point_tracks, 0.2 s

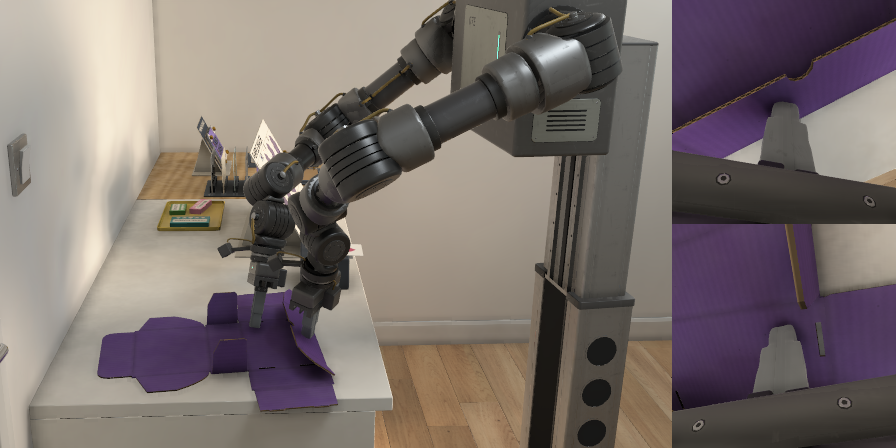R -163 196 1740, -17 99 -3, -22 0 98, 0. L -53 204 1655, -16 84 51, 46 -40 80, 0. Base. Camera 745, 1 -95 -31
0: (264.3, 261.7, 1.744)
1: (255.0, 321.0, 1.730)
2: (253.7, 319.9, 1.749)
10: (316.6, 278.5, 1.594)
11: (309.7, 326.7, 1.663)
12: (304.7, 331.9, 1.648)
base: (0.000, 0.000, 0.000)

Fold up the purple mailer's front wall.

0: (264.6, 268.5, 1.747)
1: (256.2, 327.9, 1.735)
2: (254.9, 326.6, 1.755)
10: (310.4, 289.6, 1.598)
11: (303.5, 337.6, 1.666)
12: (298.3, 342.9, 1.650)
